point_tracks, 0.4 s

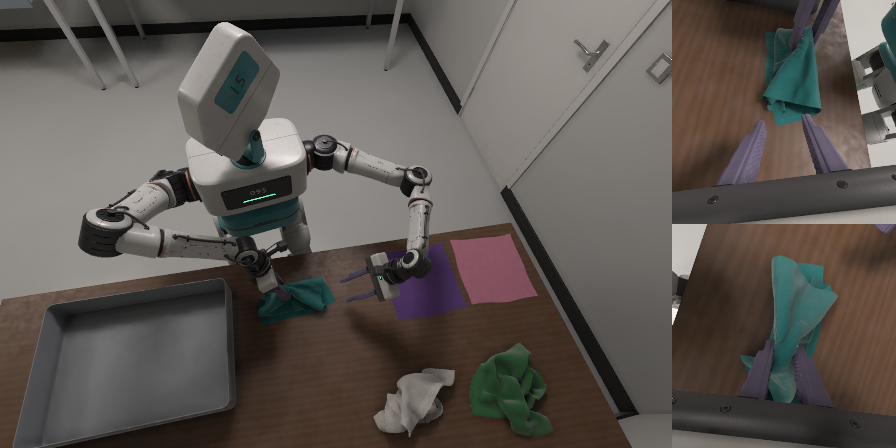R -164 218 1059, 28 57 77, 36 68 -64, 26. L 37 205 1033, -68 39 63, -30 -92 24, 50. Base. Camera 1888, 6 -51 -86
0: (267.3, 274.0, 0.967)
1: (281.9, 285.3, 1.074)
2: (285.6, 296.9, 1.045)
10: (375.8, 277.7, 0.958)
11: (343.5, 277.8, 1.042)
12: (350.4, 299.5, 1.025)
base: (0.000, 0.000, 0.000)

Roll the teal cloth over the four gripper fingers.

0: (267.7, 275.0, 0.991)
1: (281.4, 284.6, 1.099)
2: (284.5, 294.4, 1.077)
